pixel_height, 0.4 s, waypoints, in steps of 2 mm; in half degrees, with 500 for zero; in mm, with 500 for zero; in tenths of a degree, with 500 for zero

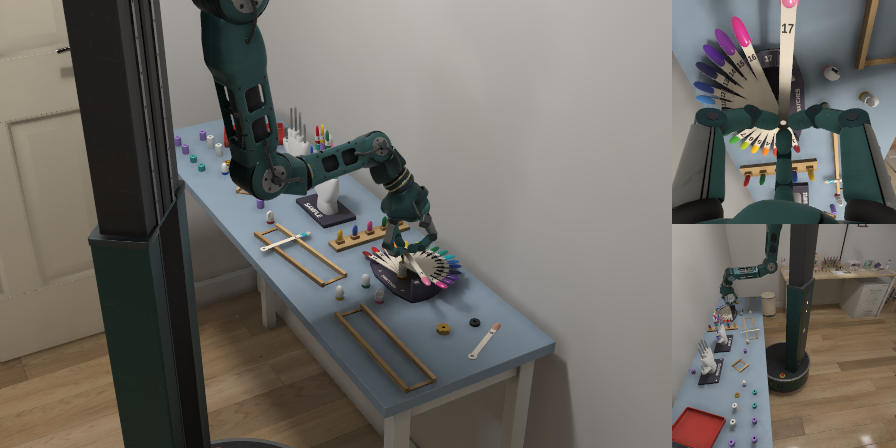R 135 1008 1606, 0 100 -1, -99 0 14, 11, tips 0 -15 136, 12 7 137, -11 6 136. Base. Camera 1870, 0 50 86, 100 1 0

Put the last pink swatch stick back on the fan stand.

R402248429501486500498t500501500i499499500m499500500 B500500500
